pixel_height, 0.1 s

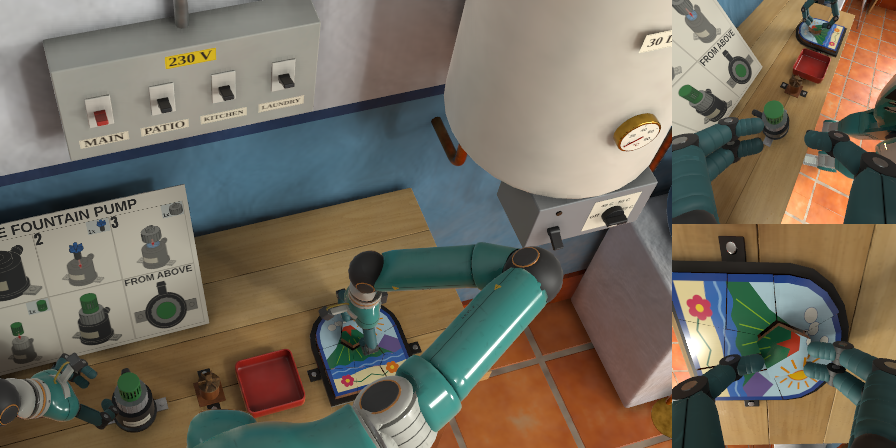R 174 1777 916, 1 100 2, -37 -2 93, 40, tips 0 -28 130, 12 31 131, -12 27 131. L -267 1602 701, 51 75 43, 65 -1 -76, 39, tips 0 29 130, 12 -27 131, -12 -28 131. Base. Camera 1811, 6 84 55, 100 -7 0

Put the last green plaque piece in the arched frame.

R356331033499499501485t500512494i500488496m500492497 L100390208t500500500i500500500m500500500
